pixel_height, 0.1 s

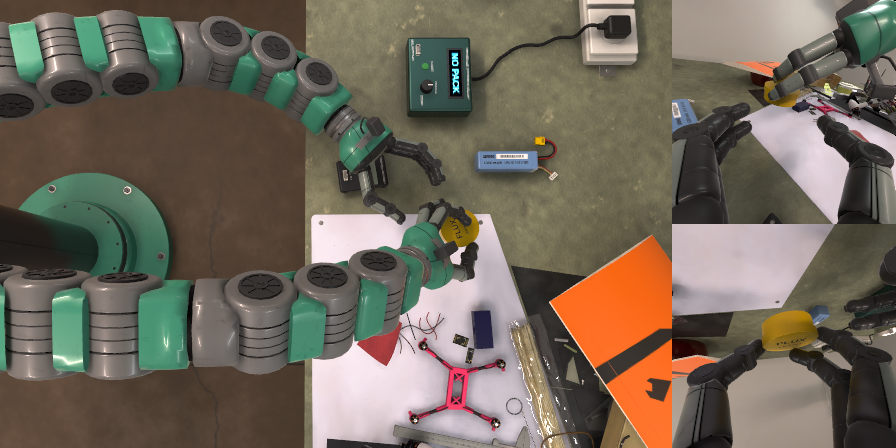R 197 832 95, 62 68 39, -43 -12 90, 39, tips 0 -28 144, 12 42 147, -12 13 142. L 129 853 156, 71 5 -70, -68 -16 -71, 74, tips 0 46 146, 12 -45 147, -12 -45 147. Camera 937, 0 99 13, 100 0 0

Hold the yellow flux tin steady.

R461230114500500501485t500517495i500466492m500501500 L415194085500500500501t500500500i500500500m500500500
